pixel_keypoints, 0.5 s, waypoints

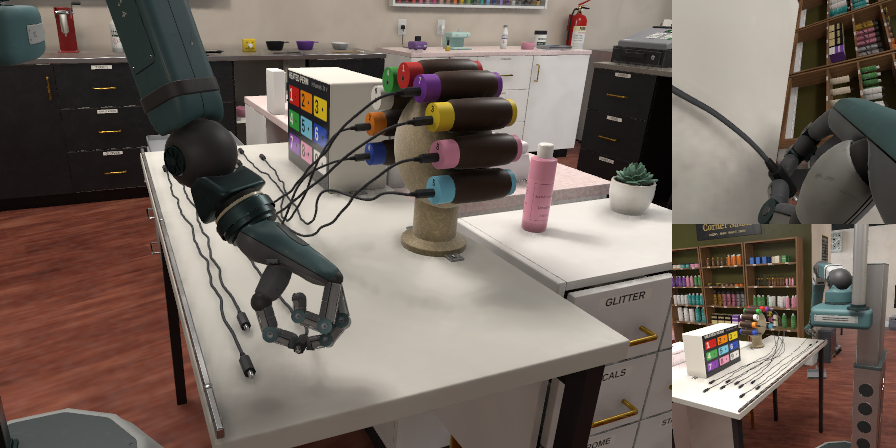R -34 133 578, -2 99 -14, 100 1 -8, 0, tips 18 34 106, 19 56 109, 7 44 64. Camera 370, 2 -93 -36

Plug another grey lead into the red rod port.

R471495500459666497475667499t500508495i503487492m500501499
